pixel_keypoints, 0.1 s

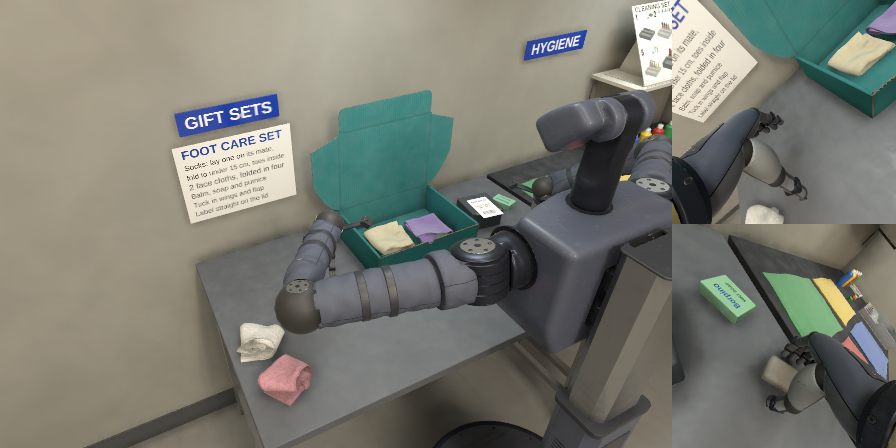R 705 -8 1676, 4 82 57, 57 -49 66, 66, tips 15 6 124, 21 87 125, 4 87 125, -13 88 122, -28 90 109. L -26 101 1315, 3 81 58, 28 55 -79, 96, tips 15 13 123, 21 -106 124, 4 -106 125, -13 -107 121, -27 -101 104. Base. Camera 1809, -3 -81 -58

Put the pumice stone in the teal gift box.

R705451500694503502701487498t500505500i500496500m500496500r500496500l500497500 L488500500t500500500i500500500m500499499r500500500l499497498 B500500500
